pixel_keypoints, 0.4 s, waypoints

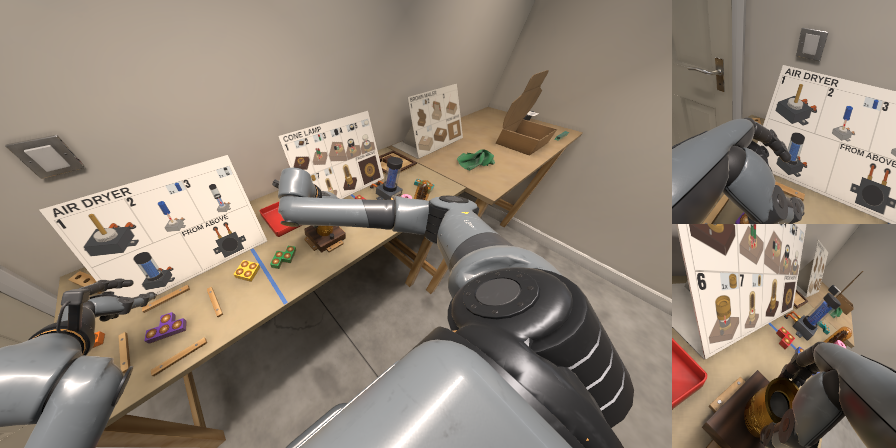R -39 -18 737, 0 71 71, 69 -52 51, 53, tips 18 11 124, 27 80 125, 6 80 125, -14 43 56. L -415 142 463, 21 0 98, 95 22 -21, 29, tips 16 -15 123, 26 -77 125, 6 -44 74, -13 -40 66. Base. Head -33 45. Camera 597, 0 -71 -71

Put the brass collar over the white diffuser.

R486447498484504485491478512t499494500i500506500m500506500r500499502 L215636499307605500292596497t500500500i500500500m500500500r500500500 B500500500 E501500
